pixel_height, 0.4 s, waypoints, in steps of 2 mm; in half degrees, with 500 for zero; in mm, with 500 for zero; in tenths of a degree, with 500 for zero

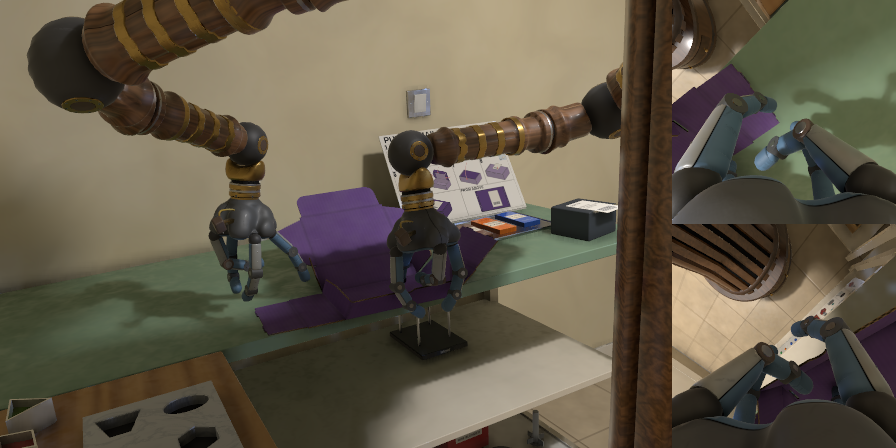R 142 422 967, 7 98 -19, -34 20 92, 86, tips 0 35 122, 27 0 179, 0 140 161, -27 0 179. L -220 386 1040, -14 99 -9, -85 -17 -50, 84, tips 0 -35 122, 28 0 179, 1 -138 162, -28 0 179. Base. Camera 1299, -2 25 97, 100 9 0

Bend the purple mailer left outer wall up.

R433307436494499498498t500500500i500500500m503498502r500500500 L221302455496491507502t500500500i500500500m500498498r500500500 B500500500
